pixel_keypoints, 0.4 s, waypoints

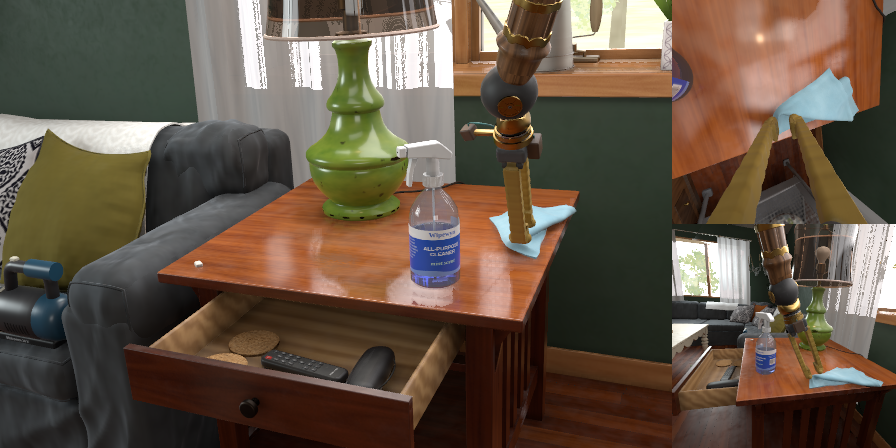R 369 4 1431, 24 72 66, 36 -69 63, 23. Camera 1188, -7 -94 -33

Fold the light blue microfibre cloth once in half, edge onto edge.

R674402520672488511683468512
